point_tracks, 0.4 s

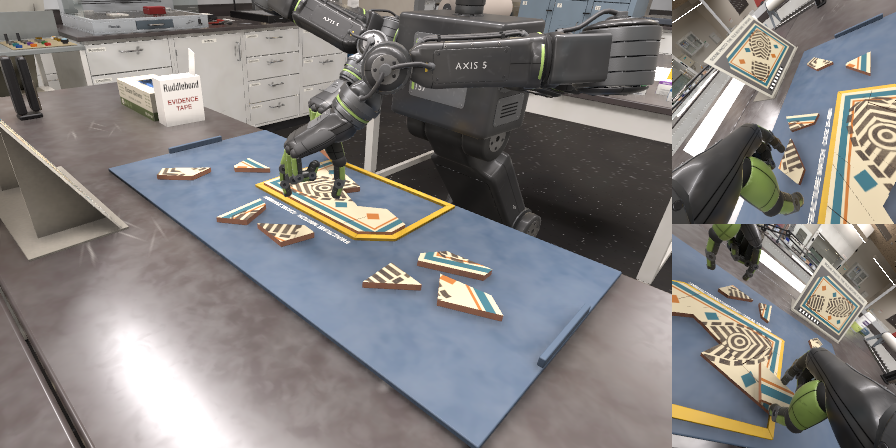R -19 -173 979, -10 89 44, -83 16 -53, 18, tips 15 24 125, 15 69 125, 7 45 63, -10 42 56, -22 42 51. L -39 -55 723, -3 87 49, 100 4 -2, 42, tips 15 -8 124, 16 -86 126, 6 -43 74, -10 -40 66, -22 -39 60. Base. Camera 399, 2 -87 -49
0: (331.9, 87.0, 0.927)
1: (333.6, 142.9, 0.989)
2: (318.9, 144.2, 0.969)
3: (0.015, 0.024, 0.125)
4: (0.015, 0.069, 0.125)
5: (0.007, 0.045, 0.063)
6: (-0.010, 0.042, 0.056)
7: (-0.022, 0.042, 0.051)
10: (310.4, 115.0, 0.664)
11: (329.7, 189.5, 0.723)
12: (291.4, 188.1, 0.724)
13: (0.015, -0.008, 0.124)
14: (0.016, -0.086, 0.126)
15: (0.006, -0.043, 0.074)
16: (-0.010, -0.040, 0.066)
17: (-0.022, -0.039, 0.060)
base: (0.000, 0.000, 0.000)

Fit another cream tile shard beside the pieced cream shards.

0: (354.0, 98.2, 0.925)
1: (351.1, 154.0, 0.982)
2: (342.7, 154.9, 0.969)
3: (0.016, 0.035, 0.122)
4: (0.016, 0.057, 0.123)
5: (0.007, 0.044, 0.063)
7: (-0.021, 0.041, 0.052)
10: (310.9, 117.5, 0.664)
11: (330.1, 191.9, 0.723)
12: (291.5, 190.7, 0.723)
13: (0.015, -0.007, 0.124)
15: (0.006, -0.044, 0.074)
16: (-0.010, -0.040, 0.065)
17: (-0.021, -0.039, 0.060)
